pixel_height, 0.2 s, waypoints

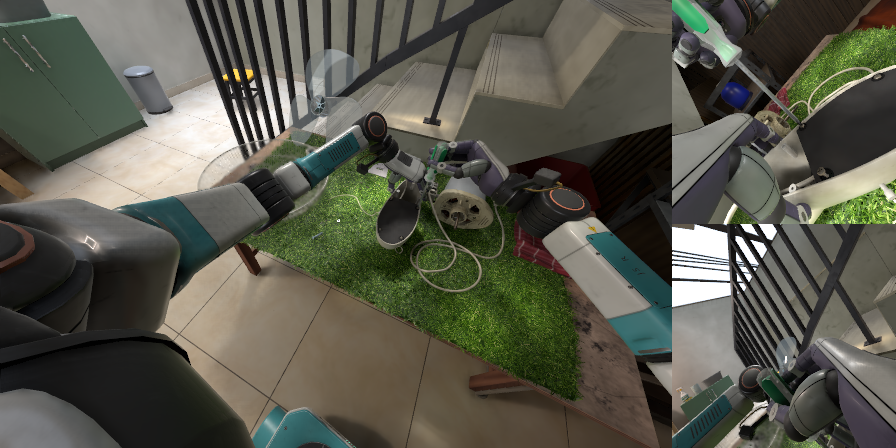R 208 276 409, -95 17 27, 21 -28 94, 10, tips 16 32 122, 22 60 122, 4 56 121, -12 56 119, -27 56 107. L 211 450 486, 23 97 9, -89 18 42, 71, tips 15 -7 122, 21 -96 121, 3 -89 123, -13 -87 119, -28 -88 105. Camera 544, 0 77 64, 100 0 0

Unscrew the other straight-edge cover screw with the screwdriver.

R432160261496452492490t498528487i499487496m501489494r500495498l500500500 L407193093500500498486t502486500i500505501m500507500r500501500l500500500
